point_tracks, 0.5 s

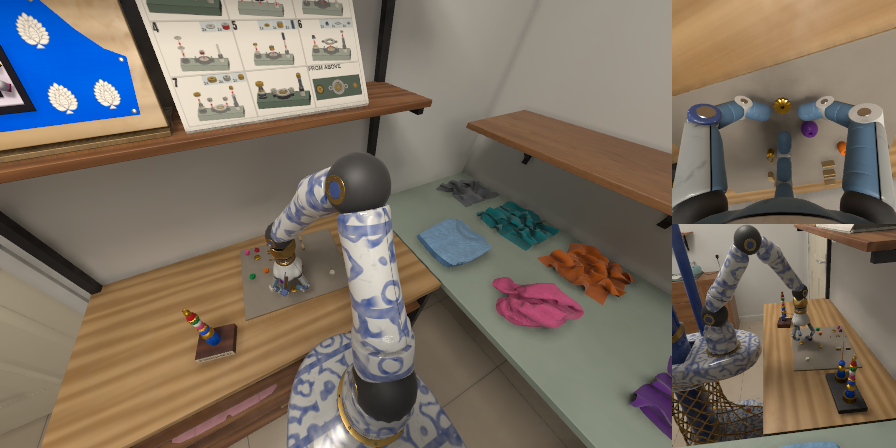R -149 209 764, 0 72 70, -90 -30 31, 34, tips 0 -25 133, 22 12 133, -21 13 133. Base. Camera 1501, 0 -72 -69
0: (286.1, 263.4, 0.680)
1: (298.1, 287.3, 0.756)
2: (284.8, 281.2, 0.772)
3: (0.000, -0.025, 0.133)
4: (0.022, 0.012, 0.133)
5: (-0.021, 0.013, 0.133)
base: (0.000, 0.000, 0.000)

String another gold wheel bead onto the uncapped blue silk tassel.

0: (287.7, 268.8, 0.701)
1: (297.9, 291.0, 0.778)
2: (287.5, 286.2, 0.792)
3: (0.000, -0.020, 0.132)
4: (0.017, 0.010, 0.133)
5: (-0.016, 0.010, 0.133)
